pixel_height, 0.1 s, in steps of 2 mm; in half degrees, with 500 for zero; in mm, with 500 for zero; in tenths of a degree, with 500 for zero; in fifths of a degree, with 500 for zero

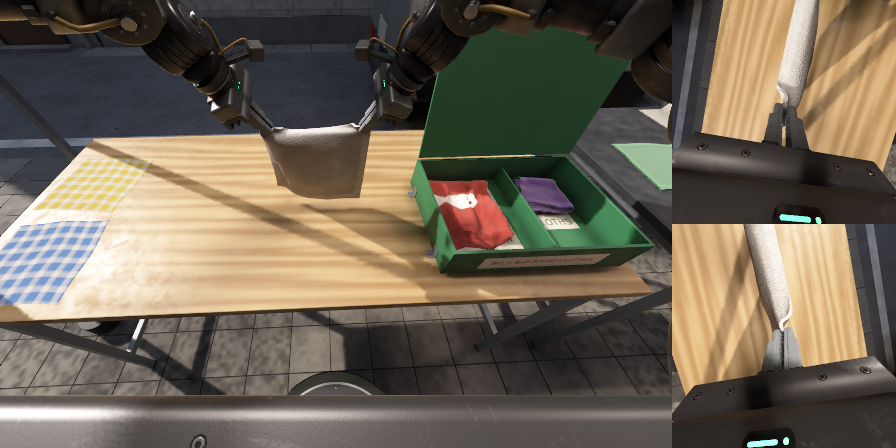R 65 301 509, -42 86 28, -2 -32 95, 3. L -153 299 501, 39 86 31, 6 32 -95, 7. Base. Head 0 52. Camera 1375, 0 79 61, 100 0 0

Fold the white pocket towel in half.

R368118541503498501498 L268120543503503499501 B500500500
